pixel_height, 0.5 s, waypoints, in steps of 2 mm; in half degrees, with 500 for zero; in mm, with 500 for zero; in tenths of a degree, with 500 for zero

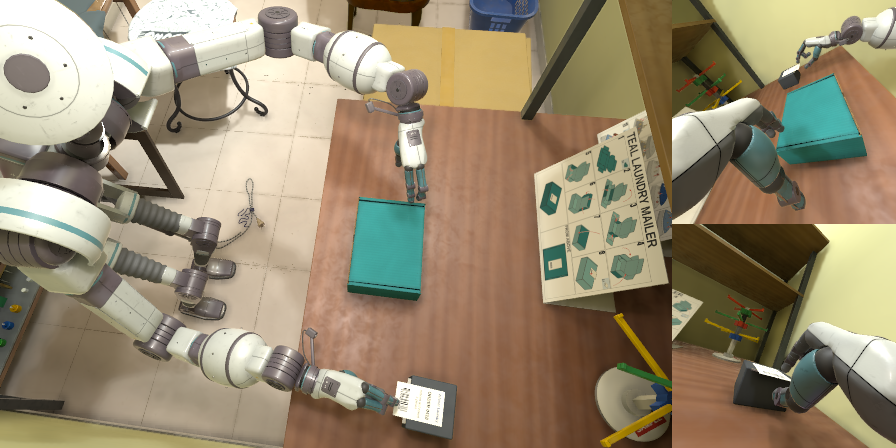R 80 1039 27, 80 58 -17, 49 -79 -38, 18, tips 21 31 153, 23 85 155, 8 54 93. L 166 985 594, 3 99 -14, -24 14 96, 112, tips 21 8 153, 30 -124 155, 5 -124 155. Base. Camera 1881, -3 91 42, 100 3 0

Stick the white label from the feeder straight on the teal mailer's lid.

R385396421500500500501t501500500i500500499m500500500 L406178448500500500499t506496501i500497499m500499500 B499500500
